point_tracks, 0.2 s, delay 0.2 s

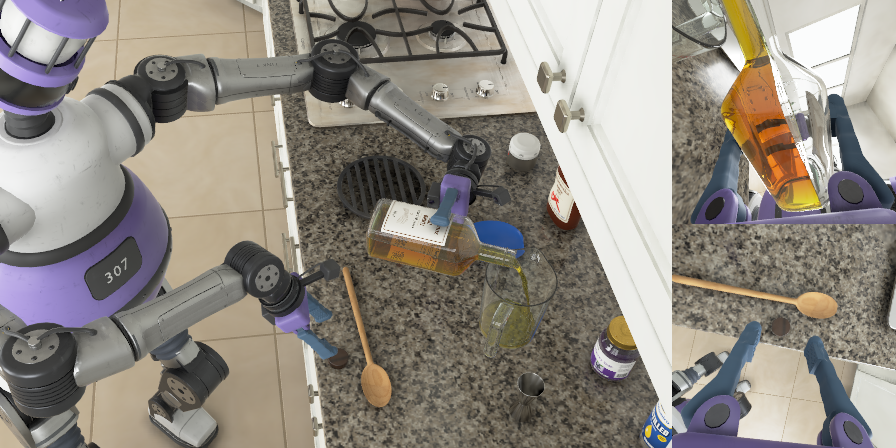R -21 177 1388, 48 53 70, 12 75 -65, 56. L 173 30 1417, -33 71 -62, -5 -67 -74, 98. Camera 2171, 2 -66 -75
0: (284.5, 296.5, 1.304)
1: (320.0, 312.0, 1.413)
2: (325.2, 350.6, 1.363)
10: (455.9, 191.8, 1.492)
11: (439.9, 216.8, 1.373)
12: (436.8, 263.1, 1.460)

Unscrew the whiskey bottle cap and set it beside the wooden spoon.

0: (283.8, 296.3, 1.304)
1: (319.4, 311.7, 1.413)
2: (324.6, 350.3, 1.363)
10: (455.6, 190.7, 1.490)
11: (439.6, 217.5, 1.375)
12: (436.4, 260.3, 1.455)
